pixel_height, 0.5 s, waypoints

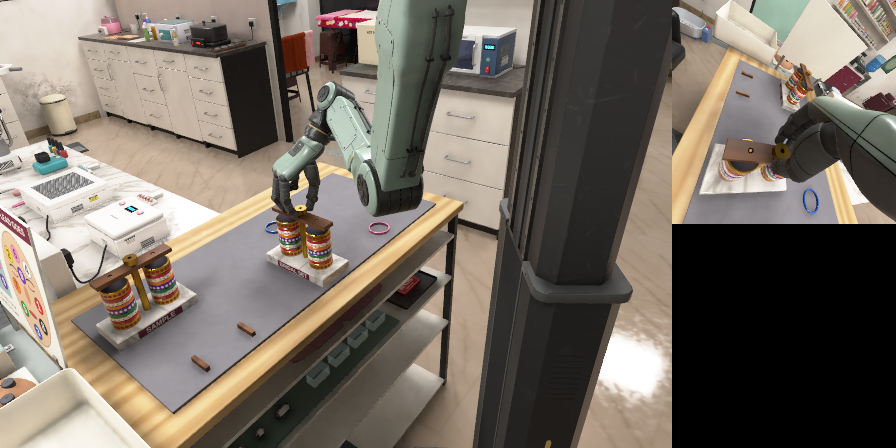R -124 547 1006, 0 100 0, -90 0 -43, 23, tips 19 34 149, 31 76 150, 8 76 150, -13 49 79. Base. Camera 723, -4 51 86, 100 7 0

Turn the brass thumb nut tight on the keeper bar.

R299207175500579499482t502517494i499492497m500494497r500500495 B500500500
